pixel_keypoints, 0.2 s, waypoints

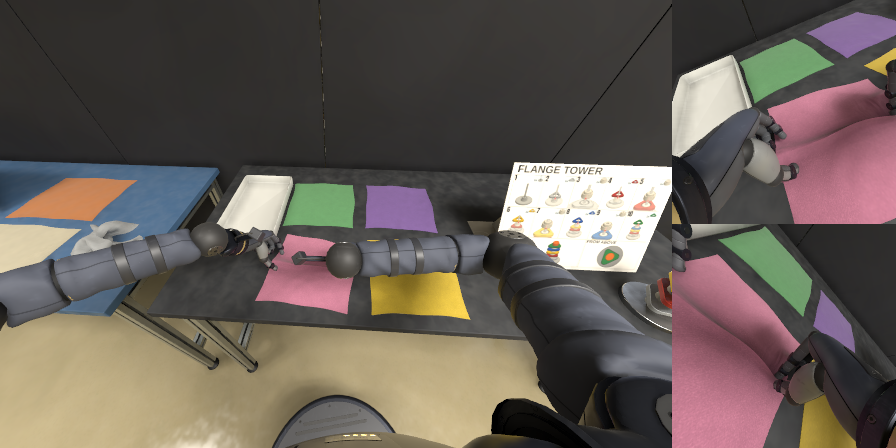R 28 135 656, 8 71 70, 11 -71 70, 0, tips 13 30 123, 18 41 122, 6 45 63, -10 43 56, -22 42 51. L -173 103 668, 36 73 58, -15 66 -73, 28, tips 15 -17 124, 15 -76 126, 6 -44 74, -10 -40 66, -22 -39 59. Base. Head -8 46. Camera 578, 0 -70 -72

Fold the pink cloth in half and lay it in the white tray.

R507529507509571506510563506t507538482i507471478m500500500r500500500l501500500 L419507505439558509444543499t500500500i499500500m500500500r500500499l500500500 B500500500
